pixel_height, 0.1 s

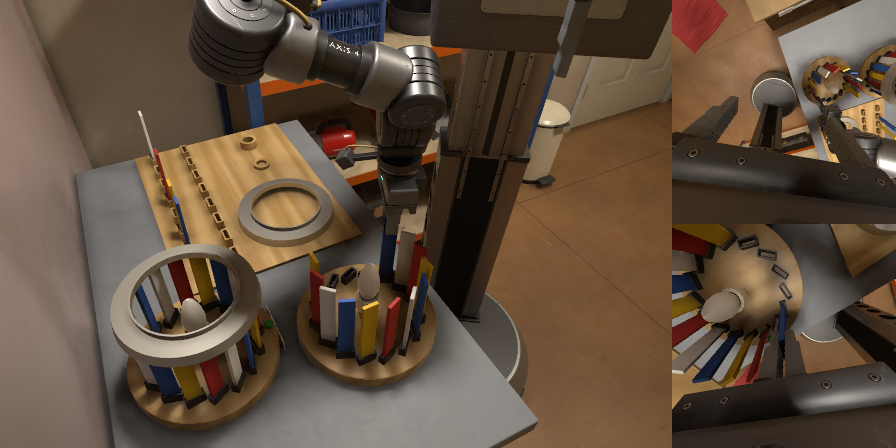R 98 580 620, -1 100 0, -8 0 100, 5. L 289 213 460, 0 100 0, -99 0 14, 110. Base. Camera 759, 0 68 73, 100 0 0

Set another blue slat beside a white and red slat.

R390226173500500500495 L625065546 B500500500
